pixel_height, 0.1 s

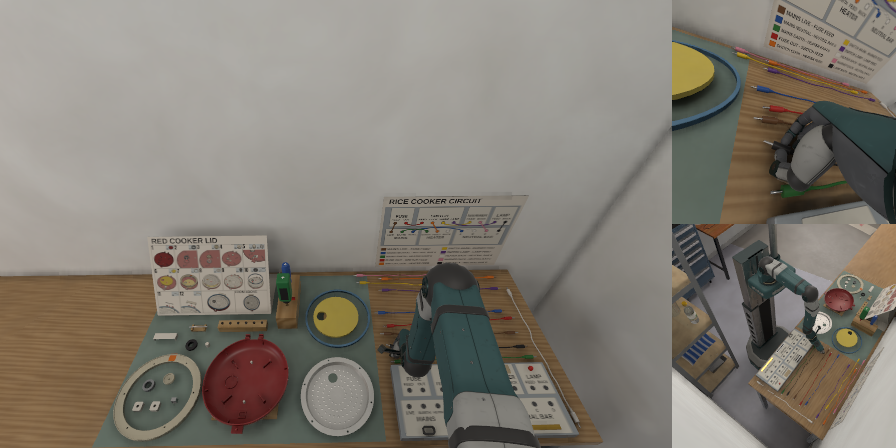R 199 1028 517, -28 95 15, 47 0 88, 2, tips 18 33 106, 19 57 107, 7 43 72. Base. Camera 1026, 0 66 75, 100 0 0

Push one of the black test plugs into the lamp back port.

R392346000499496498498t500501500i500499499m500500499 B500500500
